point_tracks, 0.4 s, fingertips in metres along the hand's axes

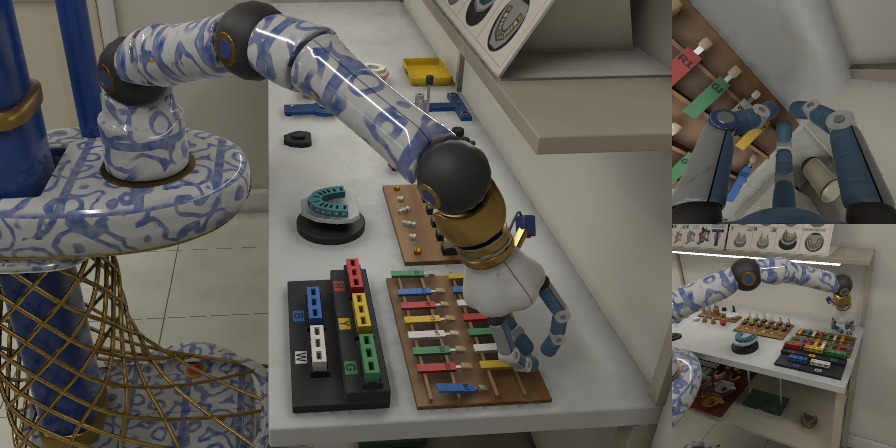R 231 147 837, 45 78 45, 41 27 -87, 14, tips 0 -15 147, 13 8 147, -13 8 147. Base. Camera 596, 0 -86 -52
0: (497.1, 272.1, 0.783)
1: (523.0, 342.4, 0.852)
2: (542.0, 354.6, 0.822)
3 thumb: (0.000, -0.015, 0.147)
4 index: (0.013, 0.008, 0.147)
5 middle: (-0.013, 0.008, 0.147)
base: (0.000, 0.000, 0.000)

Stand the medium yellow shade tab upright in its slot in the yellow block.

0: (509.1, 274.0, 0.786)
1: (524.1, 346.3, 0.857)
2: (543.5, 359.6, 0.828)
3 thumb: (0.000, -0.015, 0.146)
